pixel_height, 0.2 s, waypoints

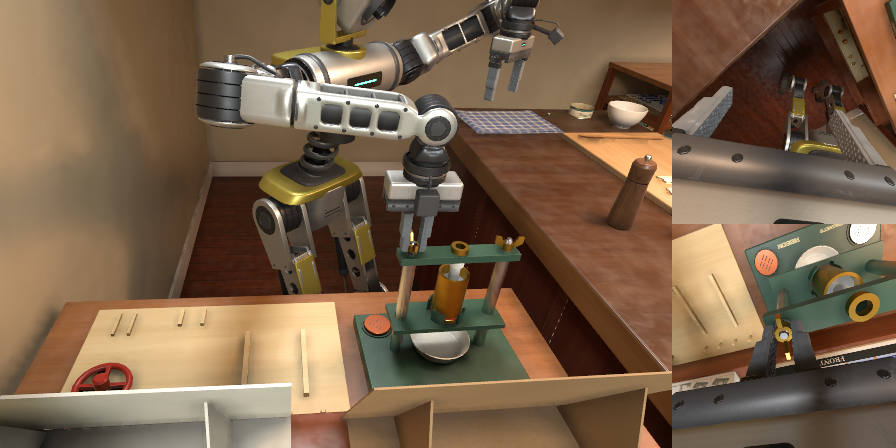R 148 423 619, 0 100 0, 100 0 6, 18. L 406 293 1079, 0 100 0, -69 0 -72, 110. Base. Camera 703, 3 54 84, 100 -5 0

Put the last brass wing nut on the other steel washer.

R412243278501502500492 L501089411 B500500500
